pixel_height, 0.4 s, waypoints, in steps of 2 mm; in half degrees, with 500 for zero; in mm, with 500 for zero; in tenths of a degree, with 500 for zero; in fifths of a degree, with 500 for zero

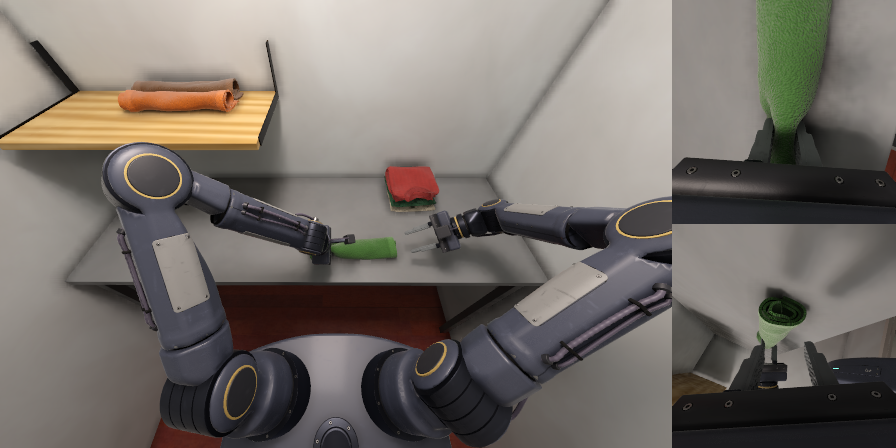R 235 578 382, -81 59 4, 29 45 -85, 47. L -27 644 393, 15 90 40, 0 41 -91, 22. Base. Head 0 52. Camera 1468, 0 79 61, 100 0 0

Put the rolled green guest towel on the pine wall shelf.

R409240448562454492506 L327249412500500500497 B500500500 E501499
